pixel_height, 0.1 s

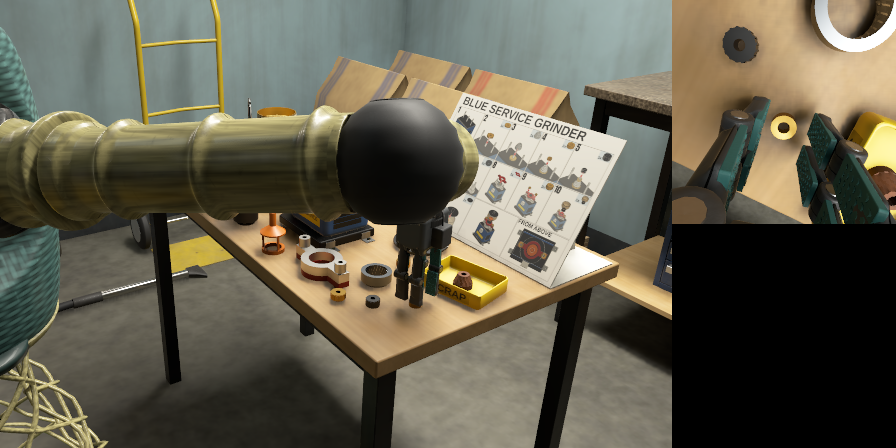R 155 574 1004, 0 100 0, 65 0 76, 36. Base. Camera 611, 1 41 91, 100 -2 0

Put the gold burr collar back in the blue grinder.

R415293023 B500500500
